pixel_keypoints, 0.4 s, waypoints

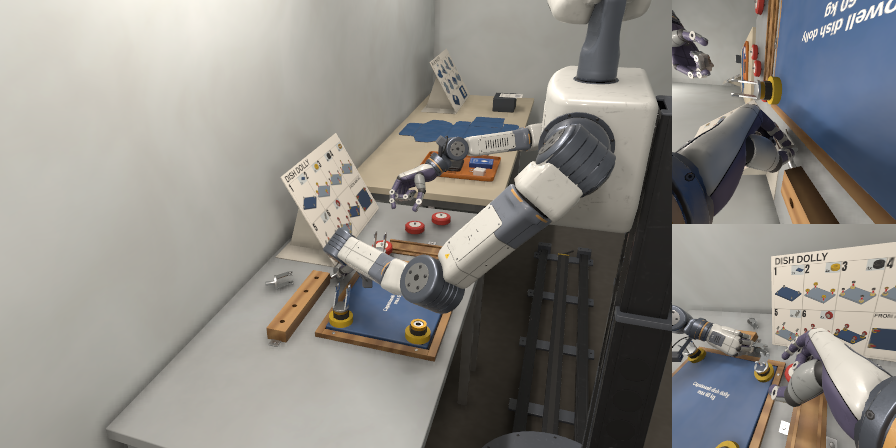R 195 -52 1637, -23 94 -26, -93 -13 35, 29, tips 15 16 125, 15 77 125, 6 44 74, -10 40 66, -22 39 60. L 20 135 1584, -40 53 75, -71 34 -62, 0, tips 15 -36 124, 16 -52 126, 6 -44 74, -10 -40 66, -21 -39 59. Base. Camera 847, -4 -90 -44

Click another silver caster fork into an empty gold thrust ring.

R575414500576473499558470501t500500500m500500500r500500499l500500500 L525537499t501492498i502511497m500500495r500500495l501499496 B500500500
